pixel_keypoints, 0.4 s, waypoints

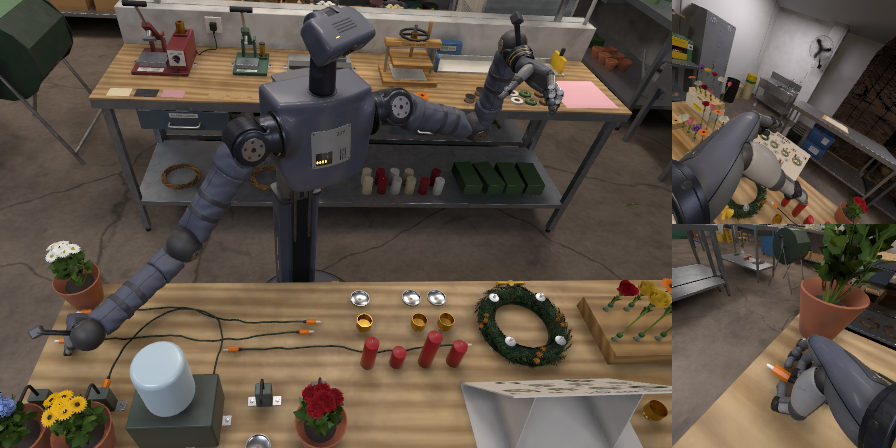R -726 321 1188, -52 69 50, -30 -69 66, 13, tips 17 27 106, 17 67 108, 6 43 74, -10 40 66, -21 39 60. L 462 -301 1060, -48 82 -30, -81 -30 50, 96, tips 15 12 123, 21 -106 124, 4 -106 125, -13 -107 122, -28 -104 102. Base. Camera 1114, 7 -70 -71

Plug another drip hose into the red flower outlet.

R243636499232681502234669497t501503500i501492500m500500500r500500499l500500500 L706260500 B500500500
